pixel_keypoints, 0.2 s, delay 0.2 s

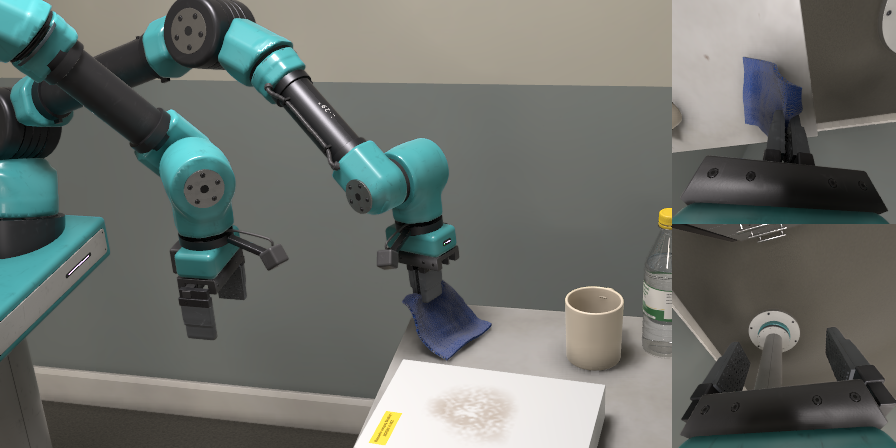R -156 112 1471, 8 90 43, -29 43 -85, 94. L 136 99 1674, 14 92 36, -73 -15 66, 4. Camera 1643, -8 -90 -43

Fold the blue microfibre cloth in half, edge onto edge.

L565465486566575487578578491
